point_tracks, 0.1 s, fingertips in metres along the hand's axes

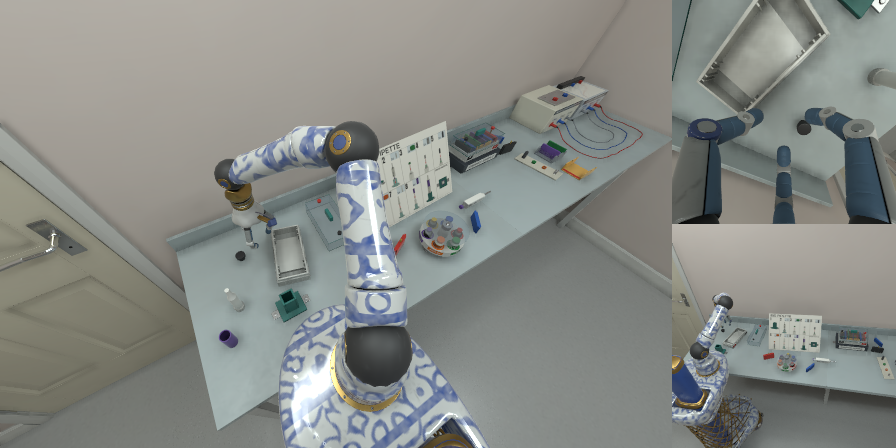R -251 36 818, 1 62 79, -85 42 -32, 54, tips 0 -35 146, 31 18 147, -30 17 146. Base. Camera 1597, 0 -62 -78
0: (245.6, 209.3, 0.724)
1: (267.2, 229.3, 0.830)
2: (245.1, 239.3, 0.806)
3 thumb: (0.000, -0.035, 0.146)
4 index: (0.031, 0.018, 0.147)
5 middle: (-0.030, 0.017, 0.146)
base: (0.000, 0.000, 0.000)

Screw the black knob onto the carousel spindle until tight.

0: (228.5, 214.6, 0.732)
1: (251.9, 233.6, 0.838)
2: (229.5, 243.6, 0.814)
4 index: (0.031, 0.018, 0.146)
5 middle: (-0.030, 0.018, 0.146)
